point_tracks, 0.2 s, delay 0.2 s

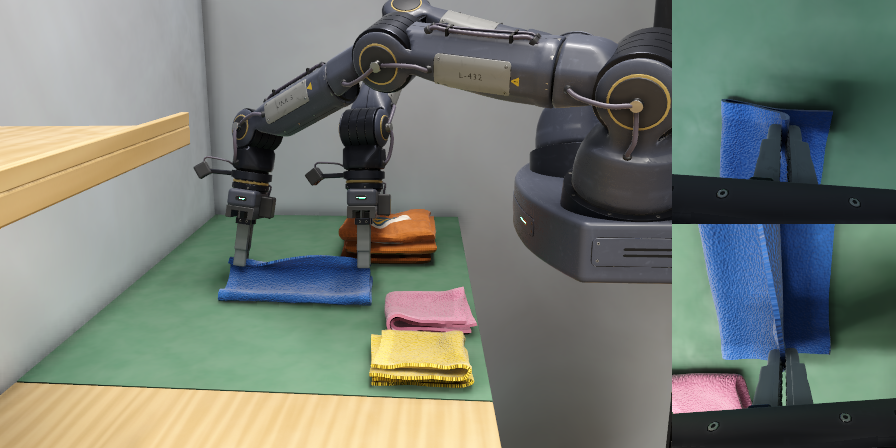R 47 62 1200, 0 100 3, 13 -3 99, 3. L -164 60 1230, -14 99 7, 12 -5 99, 5. Base. Camera 1192, -2 -97 -25
0: (363.1, 188.9, 1.197)
1: (362.3, 260.4, 1.189)
2: (363.5, 259.3, 1.212)
10: (249.1, 189.1, 1.222)
11: (242.0, 256.9, 1.242)
12: (238.4, 258.4, 1.217)
base: (0.000, 0.000, 0.000)

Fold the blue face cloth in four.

0: (364.7, 192.5, 1.212)
1: (363.6, 263.0, 1.204)
2: (364.6, 262.3, 1.224)
10: (251.7, 192.9, 1.235)
11: (244.2, 260.0, 1.256)
12: (240.4, 261.5, 1.229)
